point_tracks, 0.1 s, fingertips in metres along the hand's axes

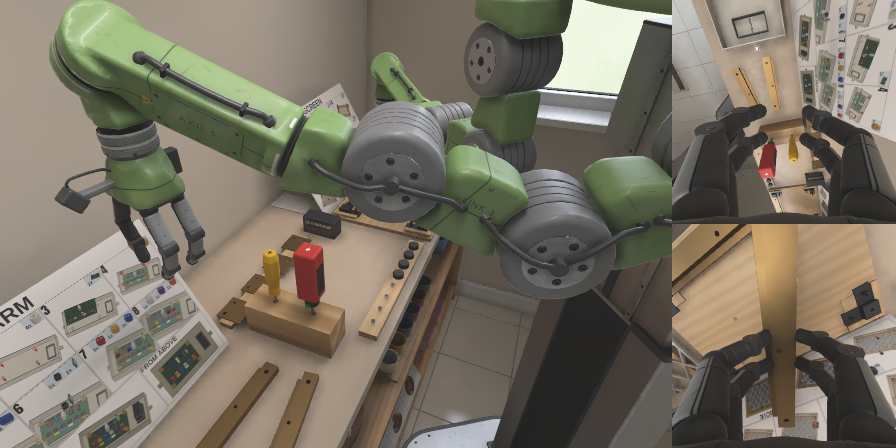R 143 -198 1260, 3 83 56, -82 34 -46, 22, tips 18 -19 146, 18 19 146, -18 19 146, -18 -19 145. L -223 40 557, 3 83 56, -78 -33 52, 39, tips 18 27 147, 18 -27 147, -18 -27 147, -18 27 147. Base. Camera 676, -3 -83 -56
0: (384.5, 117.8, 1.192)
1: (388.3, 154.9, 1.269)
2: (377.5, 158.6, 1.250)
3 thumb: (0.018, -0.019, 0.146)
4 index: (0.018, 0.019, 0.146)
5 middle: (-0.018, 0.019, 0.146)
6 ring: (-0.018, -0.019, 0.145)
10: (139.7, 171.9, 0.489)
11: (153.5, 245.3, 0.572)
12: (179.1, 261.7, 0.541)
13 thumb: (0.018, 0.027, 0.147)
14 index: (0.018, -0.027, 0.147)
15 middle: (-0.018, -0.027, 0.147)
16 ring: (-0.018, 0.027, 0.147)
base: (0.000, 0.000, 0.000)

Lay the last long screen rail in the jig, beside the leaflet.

0: (383.2, 119.0, 1.202)
1: (385.6, 156.6, 1.273)
2: (377.8, 158.6, 1.264)
3 thumb: (0.018, -0.005, 0.140)
4 index: (0.018, -0.003, 0.137)
5 middle: (-0.018, -0.002, 0.137)
6 ring: (-0.018, 0.003, 0.137)
10: (139.8, 171.8, 0.489)
11: (153.5, 245.2, 0.572)
12: (179.2, 261.7, 0.541)
14 index: (0.018, -0.028, 0.147)
15 middle: (-0.018, -0.028, 0.147)
16 ring: (-0.018, 0.028, 0.147)
